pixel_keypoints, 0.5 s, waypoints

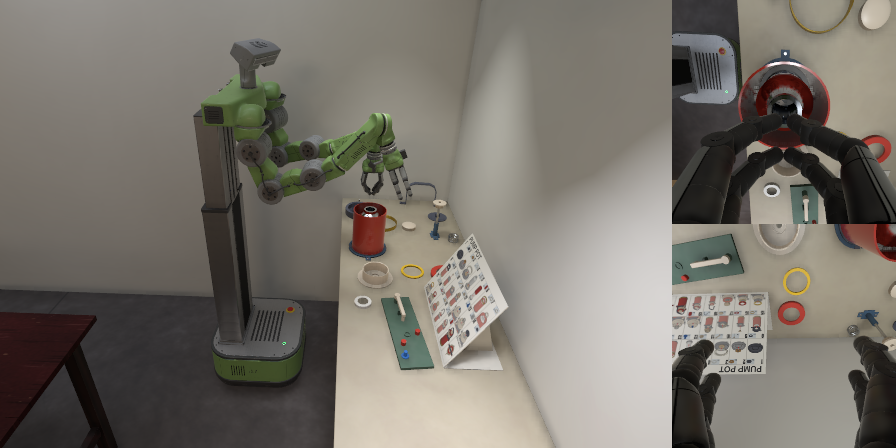R 250 -140 1614, 39 82 43, 4 -48 88, 126, tips 18 -74 147, 18 74 147, -18 74 147, -18 -74 147. L 154 -146 1871, -2 87 49, 100 3 0, 4, tips 18 10 147, 18 -10 147, -18 -8 147, -18 8 147. Base. Camera 1086, 2 -87 -49

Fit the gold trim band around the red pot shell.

R555401500567455500563432500i500500500m500500500r500500500 L540413526545451526532450524t500521500i500479500m500477500r500524500 B500500500
